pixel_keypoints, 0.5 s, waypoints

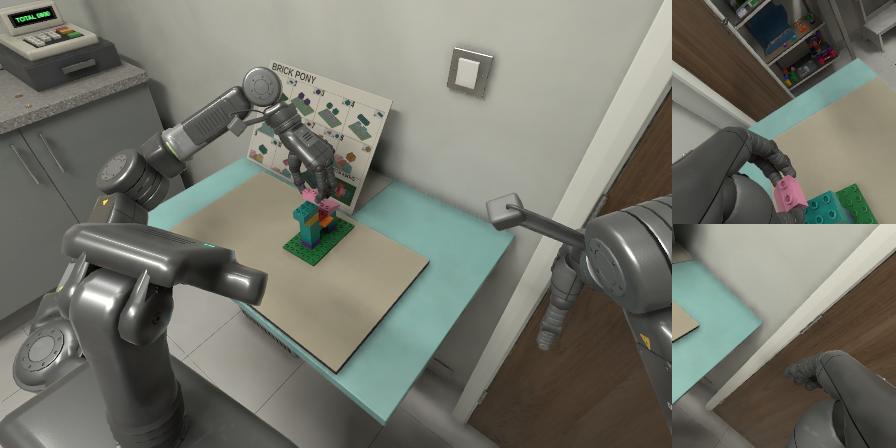R 263 92 458, 1 72 69, 53 -59 61, 96, tips 15 -12 123, 21 106 124, 4 106 125, -13 107 122, -28 104 102. L -49 -65 789, 2 73 69, -85 -35 39, 26, tips 15 -26 124, 24 -67 125, 6 -66 126, -10 -42 57, -22 -41 52. Base. Camera 681, -1 -72 -69

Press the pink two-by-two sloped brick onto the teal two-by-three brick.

R763506499 L469383537467451531479460536t502473491i498512496m499514494r500500500l501501501 B500500500
